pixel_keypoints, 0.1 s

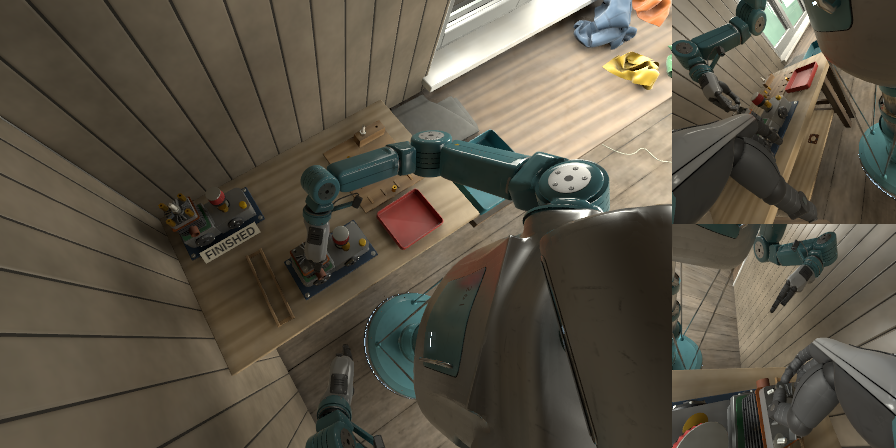R -38 83 819, 2 36 93, -22 91 -34, 3, tips 18 33 107, 19 58 108, 7 44 67. L 19 349 744, 3 35 94, -5 94 -35, 64, tips 15 7 124, 15 -100 125, 7 -44 75. Base. Camera 993, -3 -35 -94

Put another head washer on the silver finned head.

R482526506485543503484551507t501503498i501496498m500500500 L507726500506751498508688502t500500500i500499500m500500500 B500500500
